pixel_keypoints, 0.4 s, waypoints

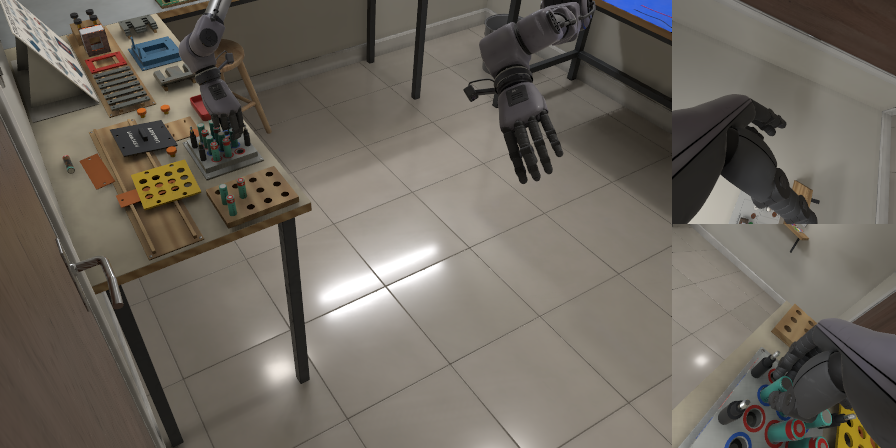R -267 -241 1594, 4 73 68, 58 54 -61, 15, tips 15 31 124, 22 60 126, 5 62 125, -12 43 56, -28 40 51. L 332 -99 1044, 40 90 17, 33 -32 89, 96, tips 15 12 123, 26 -105 124, 5 -106 125, -16 -106 122, -40 -102 103. Base. Camera 1778, -2 -73 -69

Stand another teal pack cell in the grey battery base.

R390300500393355501402366498t500497500i500505500m500503500r500498504l500499504 L667315500 B500500500
